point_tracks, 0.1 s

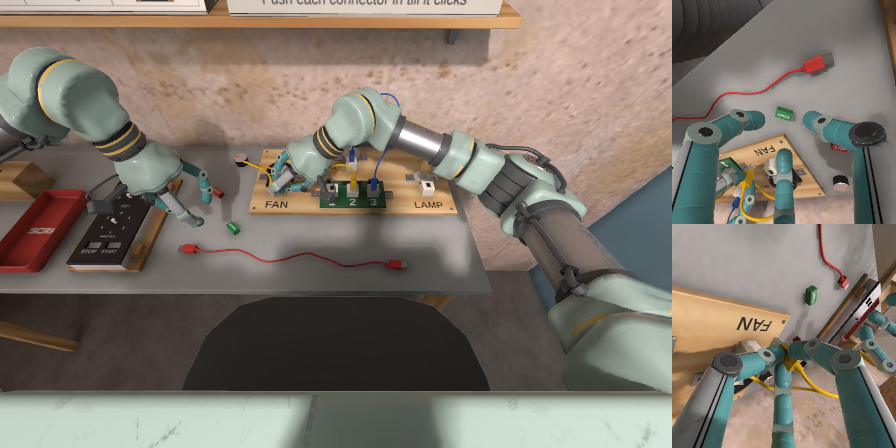R -128 -83 584, -71 41 58, -71 -42 -57, 9, tips 0 -9 145, 14 6 145, -13 6 145. L -274 -28 514, 22 56 80, -98 12 18, 44, tips 0 30 147, 26 -15 147, -26 -14 146. Base. Head 0 54. Camera 514, 0 -58 -82
0: (312.7, 154.5, 0.515)
1: (282.0, 188.2, 0.592)
2: (271.1, 181.7, 0.576)
3: (0.000, -0.009, 0.145)
4: (0.014, 0.006, 0.145)
5: (-0.013, 0.006, 0.145)
10: (144.1, 162.3, 0.419)
11: (178.7, 210.7, 0.520)
12: (207.8, 206.3, 0.509)
13: (0.000, 0.030, 0.147)
14: (0.026, -0.015, 0.147)
15: (-0.026, -0.014, 0.146)
base: (0.000, 0.000, 0.000)
head: (0.001, 0.951)

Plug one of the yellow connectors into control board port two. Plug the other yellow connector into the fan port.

0: (311.3, 145.5, 0.545)
1: (282.5, 178.8, 0.623)
2: (269.7, 170.4, 0.602)
3: (0.000, 0.010, 0.133)
4: (-0.017, -0.005, 0.124)
5: (0.019, -0.005, 0.123)
10: (141.9, 162.0, 0.418)
11: (176.5, 210.5, 0.519)
12: (205.7, 206.3, 0.508)
13: (0.000, 0.031, 0.147)
head: (-0.001, 0.949)
